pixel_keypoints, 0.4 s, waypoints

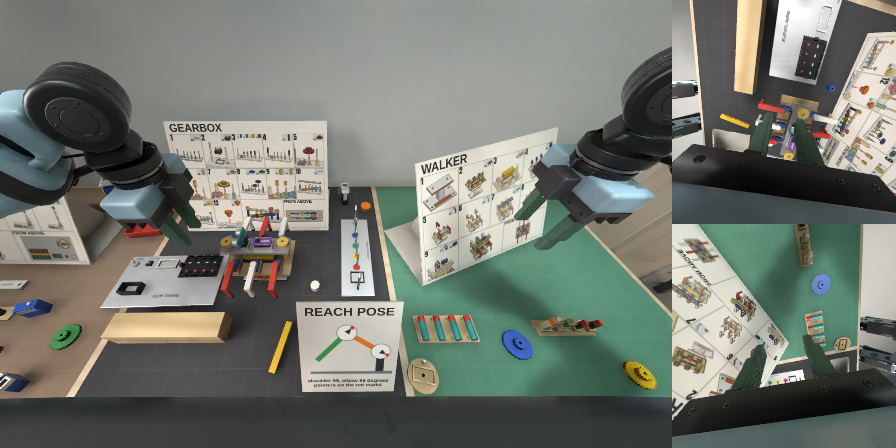R 330 6 373, 0 65 76, 0 76 -65, 52. L -261 12 395, 1 65 76, 0 -76 65, 30. Base. Head 0 49. Camera 1307, 0 -66 -76

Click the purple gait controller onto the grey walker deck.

R759413500 L245424394317497422300533415 B500500500
